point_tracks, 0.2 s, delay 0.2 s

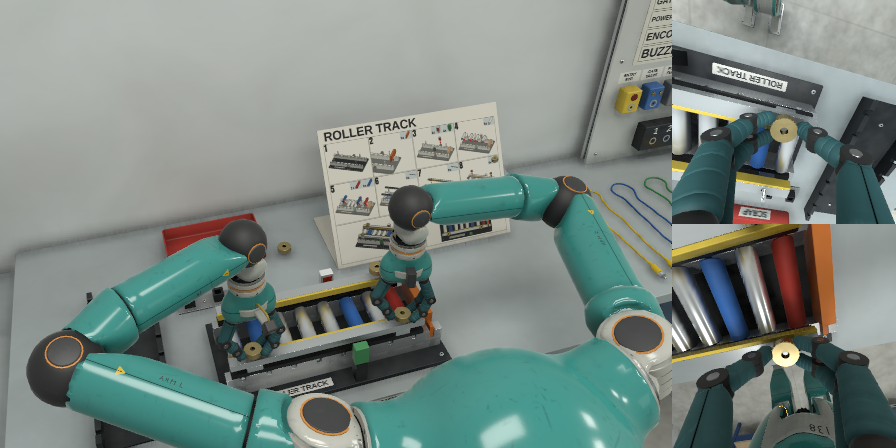R 118 158 1236, 0 79 62, 99 -9 12, 22, tips 0 -20 145, 12 18 146, -12 19 147. L -142 211 1167, -1 78 62, -87 30 -39, 23, tips 0 22 146, 12 -18 147, -12 -18 147. Base. Camera 1003, 0 -78 -62
0: (405.1, 260.7, 1.162)
1: (389.4, 311.9, 1.234)
2: (412.0, 309.6, 1.239)
3: (0.000, -0.020, 0.145)
4: (0.012, 0.018, 0.146)
5: (-0.012, 0.019, 0.147)
10: (247.1, 296.8, 1.092)
11: (240.2, 351.9, 1.158)
12: (263.2, 342.6, 1.175)
13: (0.000, 0.022, 0.146)
14: (0.012, -0.018, 0.147)
15: (-0.012, -0.018, 0.147)
base: (0.000, 0.000, 0.000)

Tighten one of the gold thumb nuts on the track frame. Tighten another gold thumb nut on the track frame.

0: (405.2, 260.2, 1.162)
1: (394.5, 307.1, 1.242)
2: (407.1, 313.6, 1.230)
3: (0.000, -0.011, 0.142)
4: (0.012, 0.013, 0.144)
5: (-0.012, 0.011, 0.144)
10: (247.4, 297.0, 1.092)
11: (244.8, 345.8, 1.170)
12: (259.7, 349.2, 1.164)
13: (0.000, 0.013, 0.143)
14: (0.012, -0.012, 0.145)
15: (-0.012, -0.011, 0.145)
